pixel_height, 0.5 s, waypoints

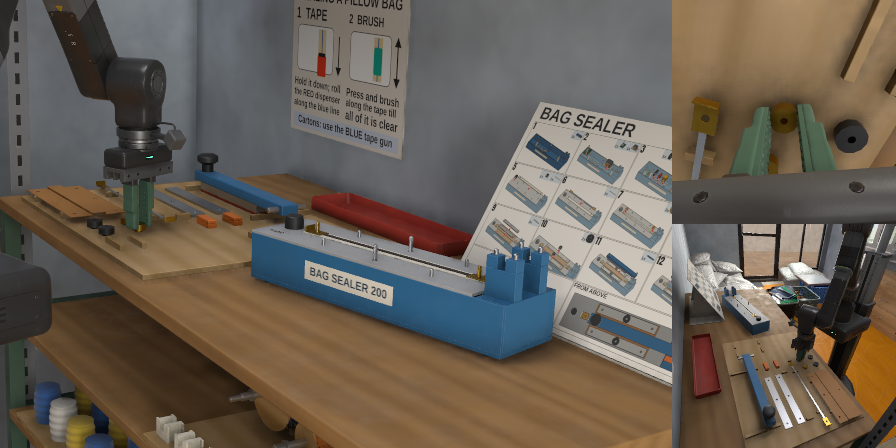R -303 432 1747, 0 100 0, -57 0 -82, 19. Base. Camera 461, 1 24 97, 100 -4 0

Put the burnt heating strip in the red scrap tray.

R139219029499500500515 B500500500
